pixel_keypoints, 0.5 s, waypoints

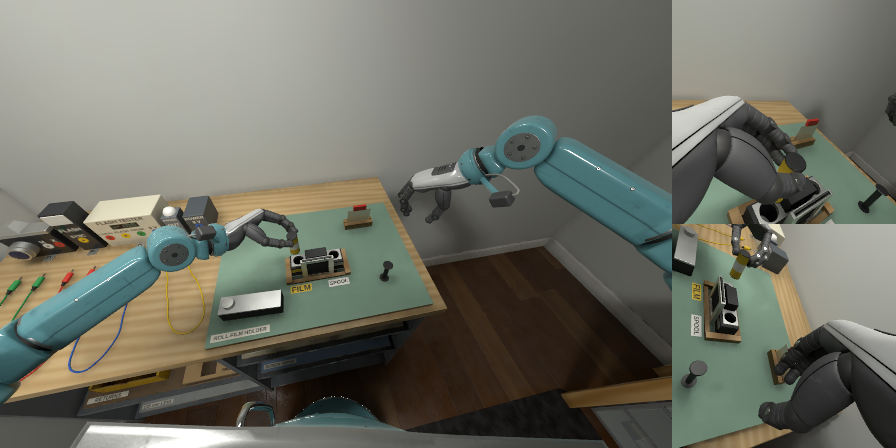R 188 -23 509, 0 67 74, -85 -39 35, 34, tips 15 22 124, 21 72 125, 4 71 125. L -106 29 518, 88 37 31, -8 74 -67, 18, tips 15 -29 124, 22 -62 125, 4 -63 125. Base. Head 2 48. Camera 557, 0 -67 -74

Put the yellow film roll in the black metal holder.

R598416500595491498568476502t500500500i500499500m500500500 L403498525455529525456517506t503485496i499511497m500504499 B500500500 E501500
